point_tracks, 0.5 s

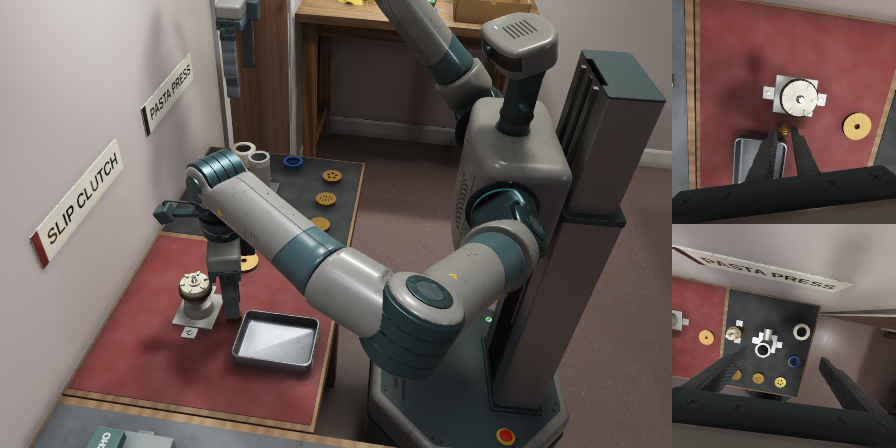R -195 -304 1169, -3 77 64, 10 -63 77, 128. L -175 135 960, -4 76 64, -13 -64 76, 25. Base. Camera 770, 4 -77 -64
0: (235.8, 17.0, 1.093)
1: (231.9, 91.6, 1.112)
2: (248.1, 60.4, 1.226)
10: (225.0, 250.9, 0.883)
11: (231.4, 293.0, 0.977)
12: (231.2, 312.9, 0.943)
base: (0.000, 0.000, 0.000)

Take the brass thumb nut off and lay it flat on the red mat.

0: (235.9, 17.0, 1.093)
1: (231.9, 91.6, 1.113)
2: (248.2, 60.4, 1.226)
10: (225.1, 256.5, 0.891)
11: (231.7, 298.2, 0.984)
12: (230.2, 318.1, 0.950)
